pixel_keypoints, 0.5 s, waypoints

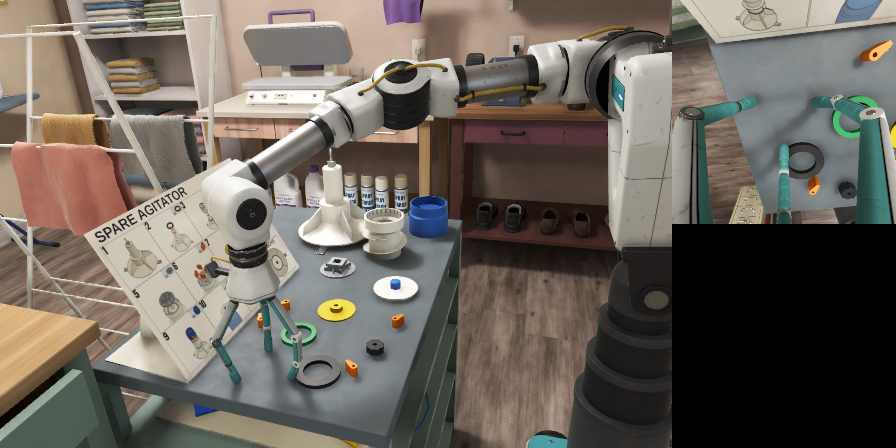R -121 241 893, 7 91 40, 85 -26 45, 89, tips 0 -51 200, 44 25 199, -44 26 199. Base. Camera 586, -7 -91 -41

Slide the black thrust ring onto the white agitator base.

R419602489t500500500i500500500m500500500 B500500500
